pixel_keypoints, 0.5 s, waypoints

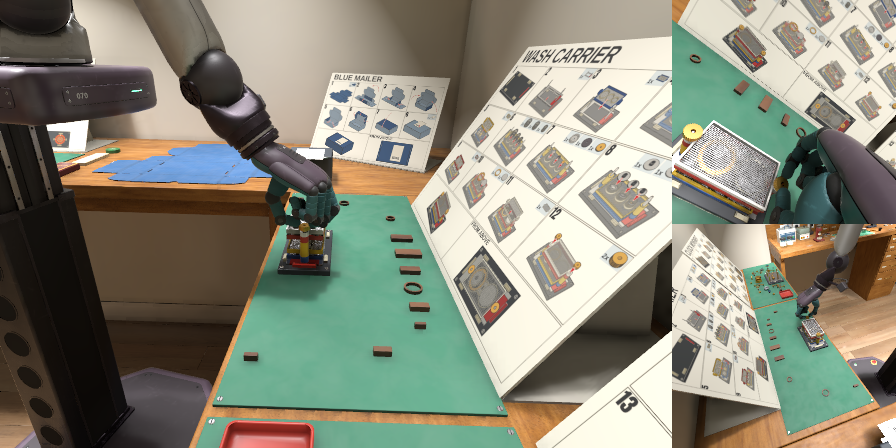R -48 10 571, -2 92 39, 100 5 -6, 3, tips 17 34 106, 19 60 108, 6 44 72, -10 40 64, -22 40 58. Base. Camera 1186, 3 -92 -39

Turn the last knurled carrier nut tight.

R467391502458509502477510501t499497500i503504500m500500500r500500499l500500500 B500500500
